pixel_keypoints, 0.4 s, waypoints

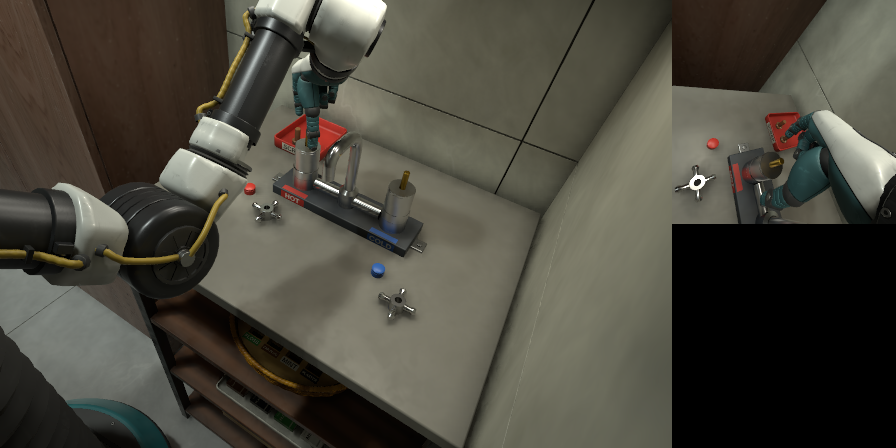R -49 -162 661, -11 70 71, -27 -71 65, 57, tips 15 -3 124, 15 96 125, 6 43 74, -10 40 66, -21 39 59. Base. Camera 500, 11 -71 -70

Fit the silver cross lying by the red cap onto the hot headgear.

R447288483448407499443381471t500520500i500479500m500501499r500501499l500500500 B500500500
